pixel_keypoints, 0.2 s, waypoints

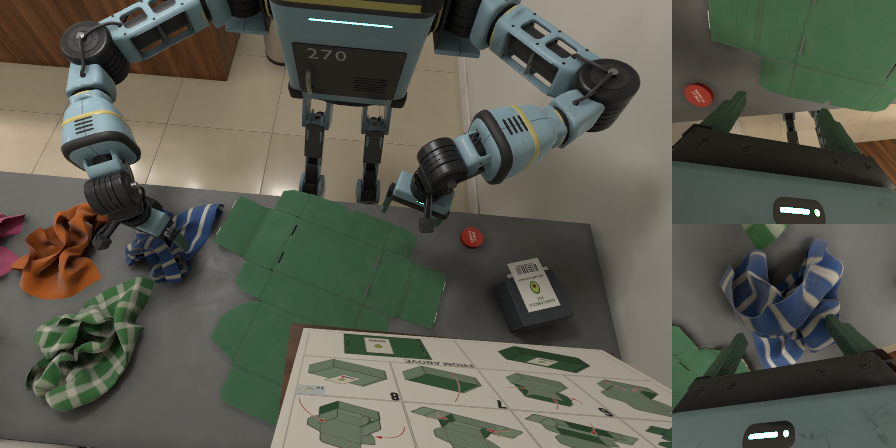R -409 27 902, 2 40 91, -92 -34 17, 110. L 162 -18 854, -10 41 91, -93 -37 6, 100. Base. Camera 896, 3 -44 -90

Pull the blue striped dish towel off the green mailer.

R307487522354530524304509512 L588447500 B500500500
